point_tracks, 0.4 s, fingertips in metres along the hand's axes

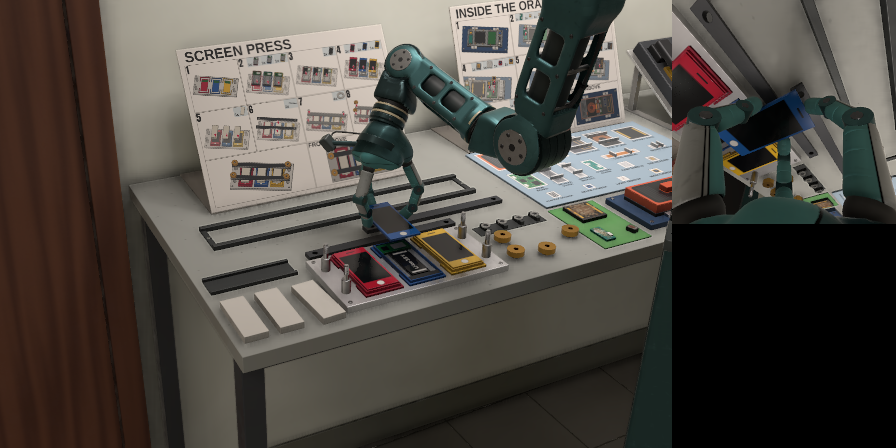R 76 -23 1519, -1 88 47, 58 -38 72, 58, tips 0 -38 152, 31 18 152, -34 19 152. Base. Camera 1596, 1 -89 -46
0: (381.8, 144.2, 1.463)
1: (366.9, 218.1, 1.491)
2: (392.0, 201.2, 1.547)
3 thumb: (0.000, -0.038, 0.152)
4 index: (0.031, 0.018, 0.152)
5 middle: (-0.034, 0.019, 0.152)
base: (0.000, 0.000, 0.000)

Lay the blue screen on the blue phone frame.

0: (399.5, 166.2, 1.400)
1: (386.3, 241.3, 1.433)
2: (406.3, 226.1, 1.479)
3 thumb: (0.000, -0.025, 0.149)
4 index: (0.019, 0.011, 0.148)
5 middle: (-0.018, 0.008, 0.147)
